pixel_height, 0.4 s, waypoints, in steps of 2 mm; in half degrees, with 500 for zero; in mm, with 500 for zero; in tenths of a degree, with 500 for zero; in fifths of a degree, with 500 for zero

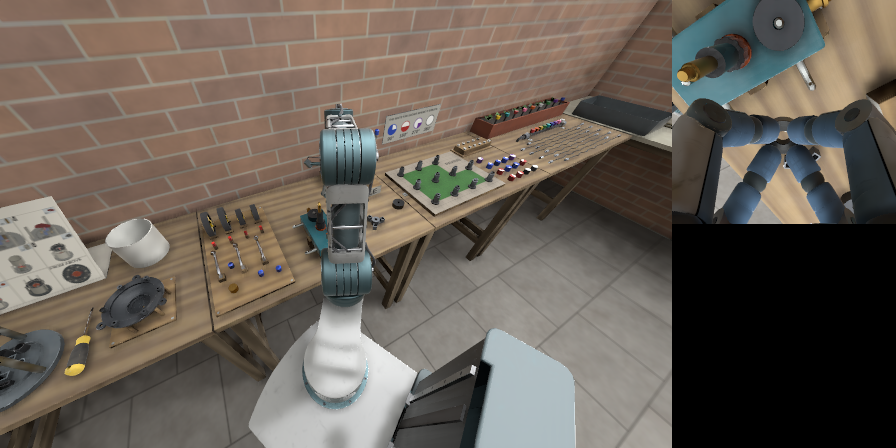R 6 527 642, 0 100 1, 74 -1 67, 15, tips 0 -18 153, 17 0 153, 0 16 152, -17 0 153. Base. Head -54 46. Camera 1557, 0 72 69, 100 0 0

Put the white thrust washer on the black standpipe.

R320192541499499500485t500525484i462500469m500464470r538500469 B500500500
